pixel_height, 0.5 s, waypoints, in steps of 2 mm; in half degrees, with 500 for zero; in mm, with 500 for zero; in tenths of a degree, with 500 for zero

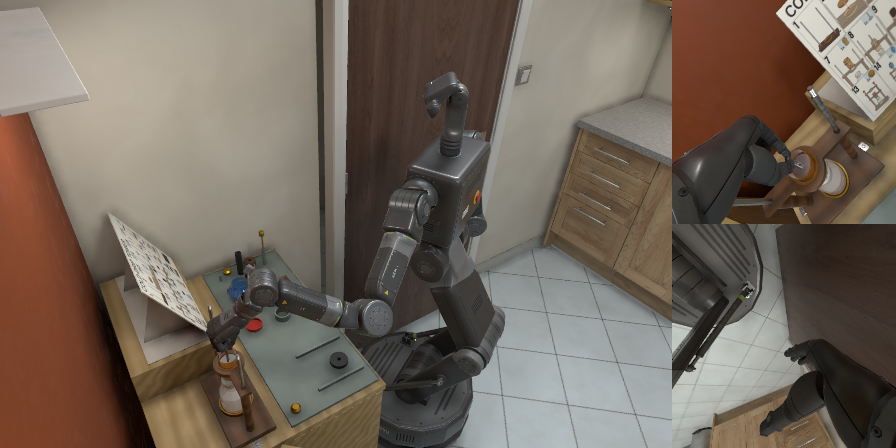R 362 1338 1554, 90 42 -8, -32 80 51, 96, tips 15 -12 123, 21 106 124, 4 106 125, -13 107 122, -28 104 102. L -281 1012 840, -4 100 -1, 96 4 29, 0, tips 15 -37 124, 16 -55 126, 7 -45 63, -10 -43 56, -22 -42 51. Base. Camera 2055, 0 59 80, 100 0 0

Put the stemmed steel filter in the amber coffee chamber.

R422261358 L226355503t502492497i501509497m500500500r500500500l500500500
